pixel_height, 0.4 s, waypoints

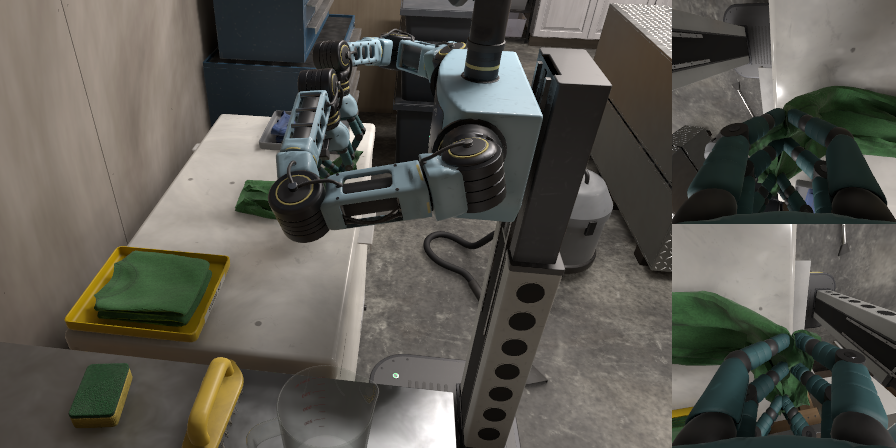R 28 619 1161, 15 97 -16, 98 -17 -12, 1, tips 18 -1 130, 19 17 130, -19 14 131, -19 -1 131. L 10 621 1050, 19 98 12, -98 17 13, 0, tips 18 10 131, 19 -6 132, -19 -5 132, -19 5 132. Base. Camera 764, 1 59 81, 100 -1 0

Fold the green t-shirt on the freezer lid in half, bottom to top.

R344146151500500500499t500524482i500460474m500460472r500538466 L337170150500500499500t500470481i500541465m500539466r500461466 B500500500
